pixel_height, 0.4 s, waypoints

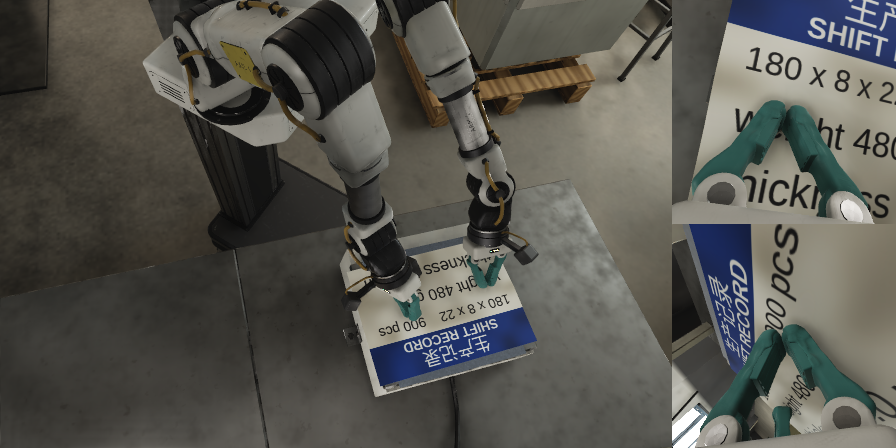R 172 772 193, 45 76 -46, -53 65 55, 0. L 317 773 254, 16 79 -60, -97 0 -25, 0. Camera 889, 4 90 42, 100 -5 0

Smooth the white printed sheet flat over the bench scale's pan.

R385321116500500500500 L484279113500500500500
